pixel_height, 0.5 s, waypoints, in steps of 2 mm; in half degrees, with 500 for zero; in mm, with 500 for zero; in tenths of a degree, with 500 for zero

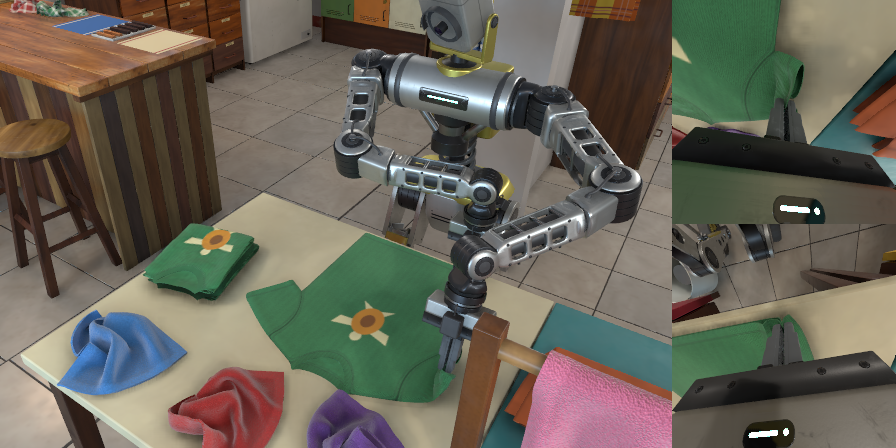R 302 792 996, 0 100 0, 84 0 -54, 4. L 201 777 706, -14 97 -22, 84 0 -54, 3. Base. Camera 1659, 0 56 83, 100 -1 0

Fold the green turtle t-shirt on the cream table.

R464259442500500501502 L429341459500500500502 B500500500
